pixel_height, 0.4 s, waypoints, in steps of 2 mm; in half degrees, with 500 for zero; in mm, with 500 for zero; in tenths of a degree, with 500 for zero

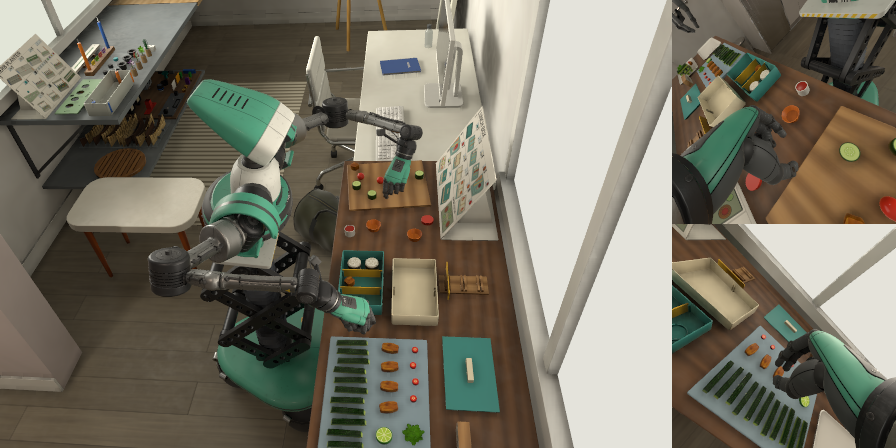R -29 1158 833, 0 100 0, 100 0 8, 13, tips 15 33 125, 24 61 125, 6 61 125, -10 40 66, -21 39 59. L 104 1253 1474, -7 98 16, 45 -11 89, 27, tips 15 -18 124, 15 -76 125, 7 -43 74, -10 -40 66, -22 -39 59. Base. Camera 2214, -5 69 72, 100 7 0

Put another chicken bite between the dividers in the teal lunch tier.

R355325528500500500501t500500500i500500500m500500500r500500500l500500500 L395169476504479512501t500500500i500500499m500500500r500500500l500500499 B500500500
